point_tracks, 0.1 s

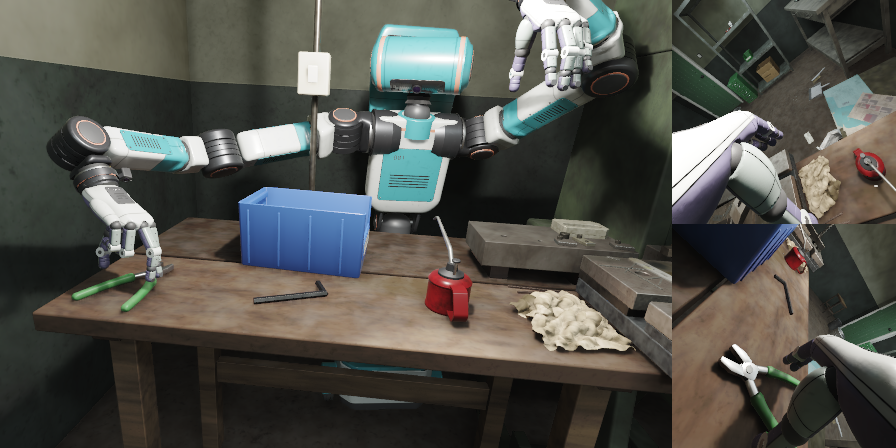R -347 72 663, -12 99 12, 94 15 -31, 92, tips 15 -6 122, 23 100 120, 6 101 123, -9 31 78, -18 32 70. L 305 -218 608, -5 95 29, -7 -30 95, 93, tips 15 10 122, 21 -103 119, 4 -105 123, -13 -106 119, -28 -102 98. Camera 1036, 5 -95 -29
0: (132.4, 194.6, 0.649)
1: (102.9, 259.8, 0.680)
2: (154.9, 272.0, 0.646)
3: (0.015, -0.006, 0.122)
4: (0.023, 0.100, 0.120)
5: (0.006, 0.101, 0.123)
6: (-0.009, 0.031, 0.078)
7: (-0.018, 0.032, 0.070)
10: (549.5, -6.2, 0.573)
11: (514.4, 82.9, 0.662)
12: (555.2, 79.7, 0.554)
13: (0.015, 0.010, 0.122)
14: (0.021, -0.103, 0.119)
15: (0.004, -0.105, 0.123)
16: (-0.013, -0.106, 0.119)
17: (-0.028, -0.102, 0.098)

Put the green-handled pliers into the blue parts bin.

0: (133.5, 202.7, 0.652)
1: (104.1, 267.1, 0.684)
2: (155.8, 279.7, 0.649)
4: (0.023, 0.101, 0.121)
6: (-0.009, 0.032, 0.077)
7: (-0.018, 0.033, 0.071)
10: (549.5, -6.2, 0.573)
11: (514.4, 83.0, 0.662)
12: (555.3, 79.7, 0.555)
